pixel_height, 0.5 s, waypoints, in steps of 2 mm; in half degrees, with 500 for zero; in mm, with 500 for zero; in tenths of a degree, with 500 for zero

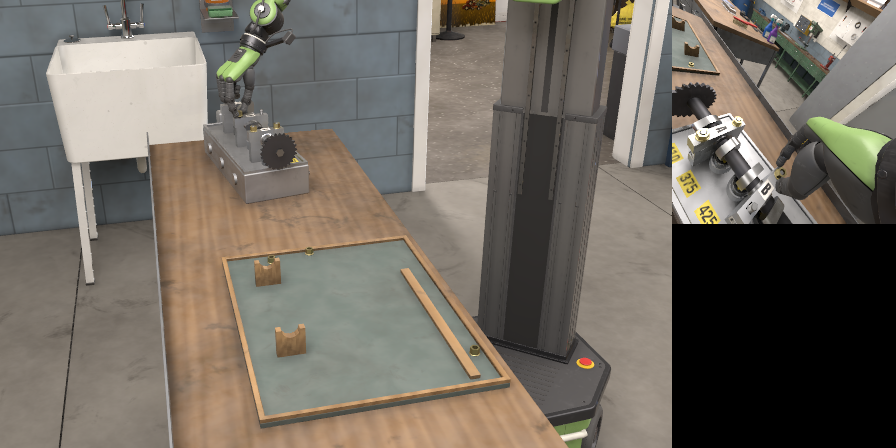R -230 543 1764, 0 100 -1, -73 -1 -68, 6, tips 10 32 124, 21 62 126, 7 44 70, -11 42 62. Base. Camera 1562, -1 43 90, 100 1 0

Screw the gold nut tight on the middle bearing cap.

R238108510500500500494t502514499i501485497m500500500r500500500 B499500500
